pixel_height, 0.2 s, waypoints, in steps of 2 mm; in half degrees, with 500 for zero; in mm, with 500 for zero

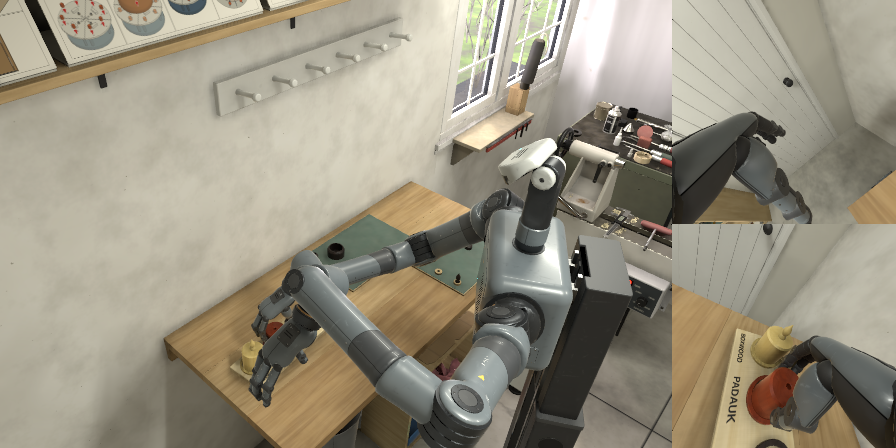R -148 1215 1114, 0 100 0, -91 0 -40, 52, tips 10 12 123, 27 80 125, 6 82 125, -14 43 56. L -96 939 747, 0 100 1, 74 0 67, 96, tips 17 13 122, 29 -106 123, 6 -107 125, -18 -107 121. Camera 2169, 1 60 80, 100 -2 0

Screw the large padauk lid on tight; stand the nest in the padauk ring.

R275331476500500500502t500499500i500502500m500501500r500500500 L279373615
